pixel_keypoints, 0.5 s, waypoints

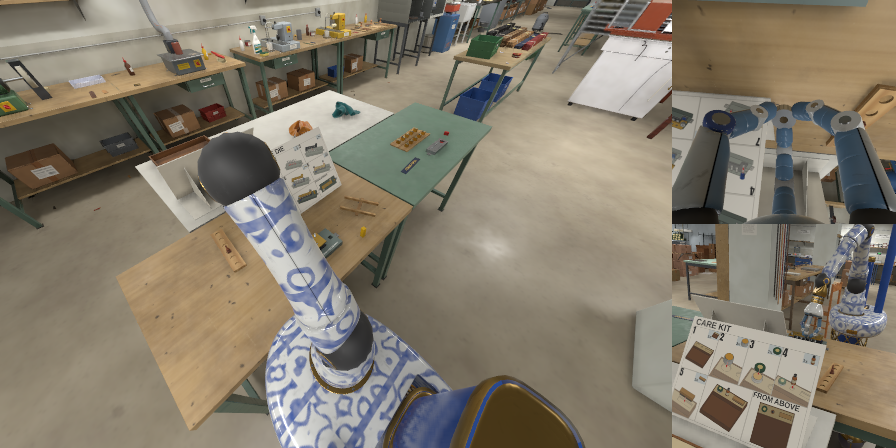R -224 24 836, -17 39 90, -94 20 -27, 18, tips 0 -17 147, 15 9 146, -14 9 146. Base. Camera 761, 0 -65 -76

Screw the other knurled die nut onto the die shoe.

R460483483463503482460511482t500516492i481488489m518488489 B500500500
